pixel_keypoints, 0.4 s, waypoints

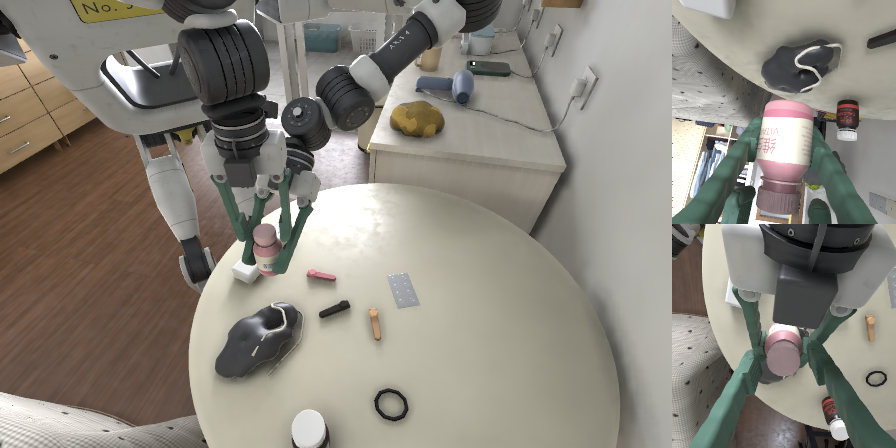R -114 8 533, 2 72 69, 100 1 -3, 51. L -119 61 567, -27 95 -14, 94 23 -27, 40. Camera 570, -2 -72 -69

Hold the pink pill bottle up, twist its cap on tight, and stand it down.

R413409500421505499434505502 L450453500443559502417547498
